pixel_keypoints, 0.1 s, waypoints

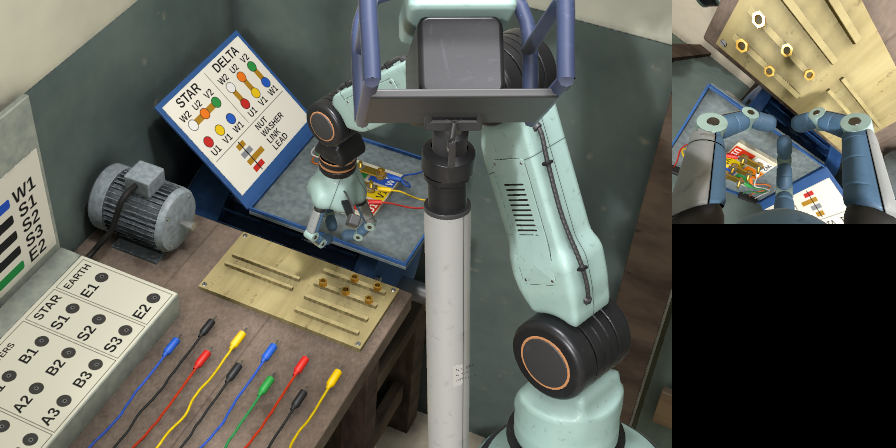R -1 21 1854, -2 73 68, -97 -17 16, 20, tips 0 -18 132, 15 9 132, -15 9 133. Base. Camera 1344, 2 -74 -67

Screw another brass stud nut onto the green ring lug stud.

R495450494507534494481529494t500500500i500500500m500500500 B500500500
